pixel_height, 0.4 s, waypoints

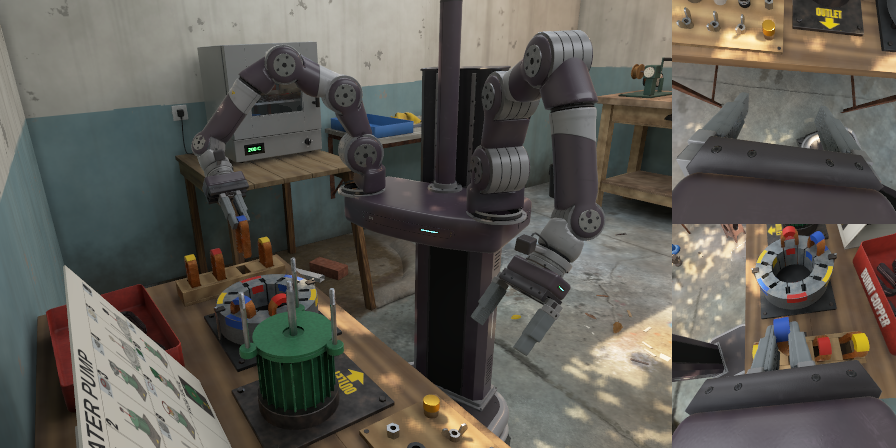R -241 370 1051, 39 67 -63, -84 -1 -54, 18. L 255 455 691, -60 75 -27, -40 2 92, 94. Base. Camera 532, -2 35 94, 100 5 0

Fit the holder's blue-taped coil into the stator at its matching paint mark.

R278234172499449500482 L500329076 B500500500
